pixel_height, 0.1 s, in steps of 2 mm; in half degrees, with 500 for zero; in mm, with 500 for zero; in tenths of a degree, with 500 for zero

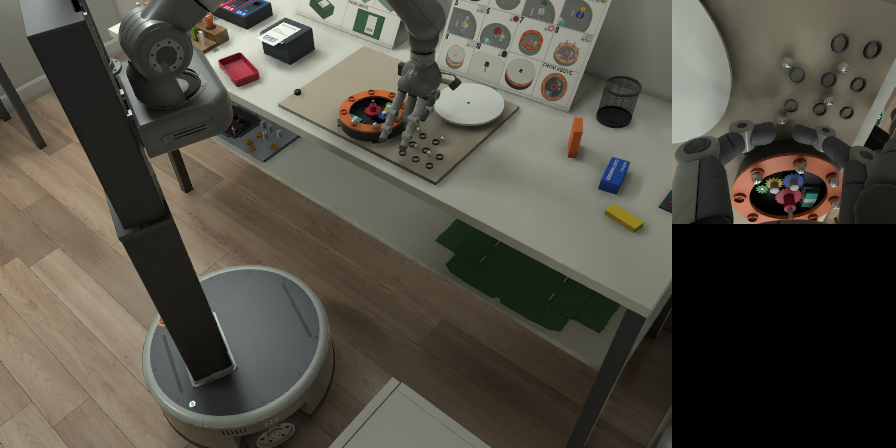R 130 964 1268, -4 100 -6, -59 -7 -80, 18, tips 0 -22 158, 30 124 157, 0 19 160, -30 124 157. Base. Camera 1847, -7 72 69, 100 9 0

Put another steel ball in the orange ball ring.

R418123439500500500501t500500500i500500500m500500500r500500500
